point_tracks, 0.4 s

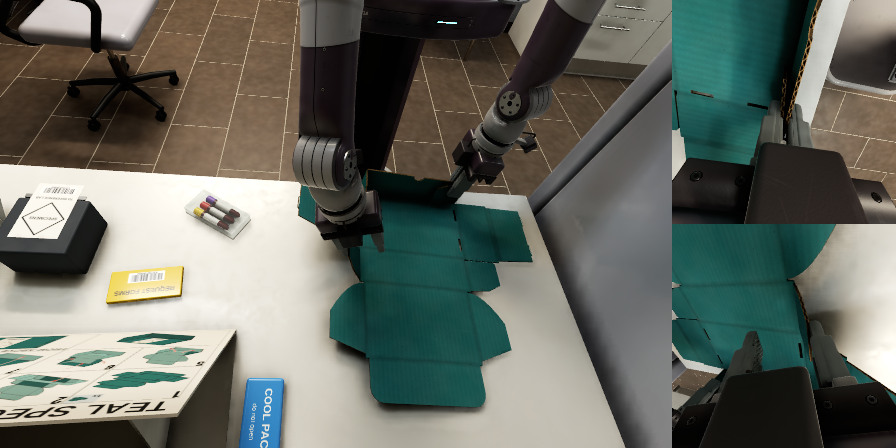R 47 36 610, 27 50 82, -96 14 23, 51. L 251 -75 738, -22 56 80, -2 -82 57, 9. Base. Camera 607, 10 -55 -83
0: (344.7, 206.5, 0.512)
1: (381.6, 241.0, 0.602)
2: (342.1, 246.2, 0.618)
10: (485.8, 146.2, 0.642)
11: (452.3, 182.5, 0.746)
12: (455.2, 193.0, 0.730)
base: (0.000, 0.000, 0.000)

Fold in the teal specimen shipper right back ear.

0: (386.6, 219.3, 0.535)
1: (403.7, 253.1, 0.634)
2: (364.9, 254.4, 0.640)
10: (474.7, 149.2, 0.646)
11: (448.4, 186.8, 0.750)
12: (450.2, 194.1, 0.739)
